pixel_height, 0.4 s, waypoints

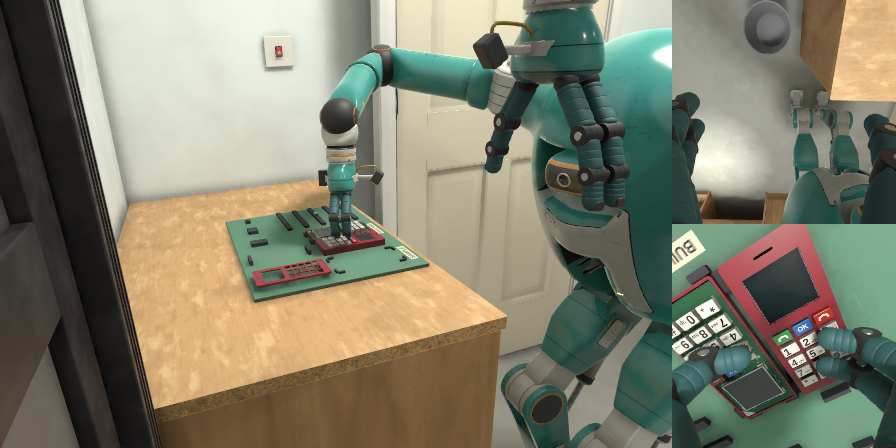R 0 327 860, 0 100 -8, -11 -8 -99, 47, tips 0 -32 129, 12 31 131, -12 31 130. L 198 112 434, 0 100 0, -31 0 95, 126, tips 0 75 145, 12 -74 147, -12 -74 147. Base. Camera 354, -2 33 94, 100 5 0

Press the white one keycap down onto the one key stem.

R347233026499475501501t500499501i500500500m500500500 L540173243
